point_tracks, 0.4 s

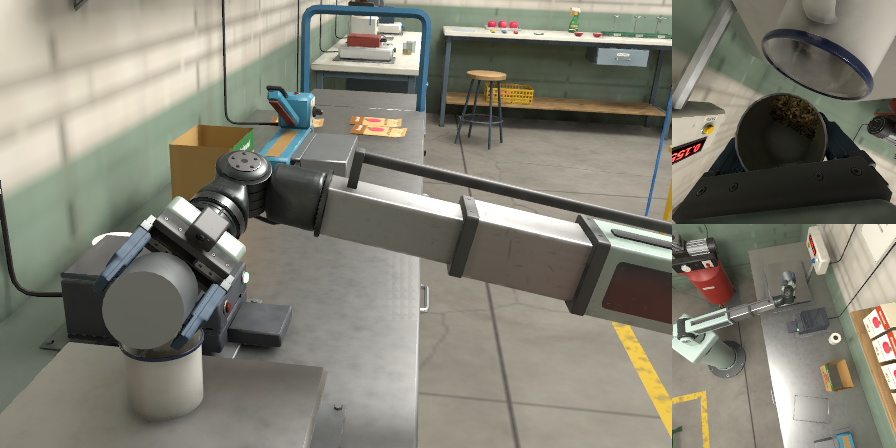R -185 80 662, -33 59 -74, 77 62 15, 82. Camera 528, 3 -93 -36
0: (203.3, 231.7, 0.751)
1: (102.1, 273.6, 0.655)
2: (187.6, 336.4, 0.670)

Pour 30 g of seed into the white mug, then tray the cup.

0: (202.6, 232.1, 0.750)
1: (105.6, 276.7, 0.654)
2: (182.9, 333.2, 0.667)
